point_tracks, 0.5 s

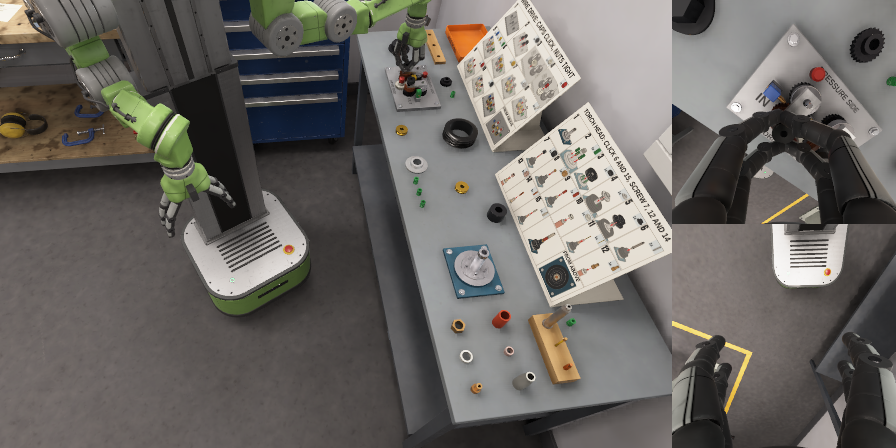R -312 -27 962, -3 55 84, 83 -45 32, 126, tips 18 -74 147, 18 74 147, -18 74 147, -18 -74 147. L 239 -535 1427, -2 56 83, 75 55 -35, 0, tips 19 2 142, 18 -7 147, -18 -2 143, -18 4 145. Base. Camera 1761, 2 -55 -83
0: (183.1, 177.4, 0.862)
1: (166.8, 225.5, 0.939)
2: (227.0, 197.1, 0.986)
3: (0.018, -0.074, 0.147)
4: (0.018, 0.074, 0.147)
5: (-0.018, 0.074, 0.147)
6: (-0.018, -0.074, 0.147)
10: (412.0, 31.2, 1.327)
11: (408.3, 65.7, 1.423)
12: (403.5, 63.2, 1.430)
13: (0.019, 0.002, 0.142)
14: (0.018, -0.007, 0.147)
15: (-0.018, -0.002, 0.143)
16: (-0.018, 0.004, 0.145)
base: (0.000, 0.000, 0.000)

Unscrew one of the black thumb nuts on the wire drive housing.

0: (183.0, 177.4, 0.862)
1: (166.7, 225.5, 0.939)
2: (226.9, 197.1, 0.986)
10: (412.2, 30.9, 1.326)
11: (409.1, 66.8, 1.418)
12: (402.8, 61.6, 1.433)
13: (0.018, 0.014, 0.146)
14: (0.018, -0.014, 0.146)
15: (-0.018, -0.015, 0.146)
16: (-0.018, 0.015, 0.146)
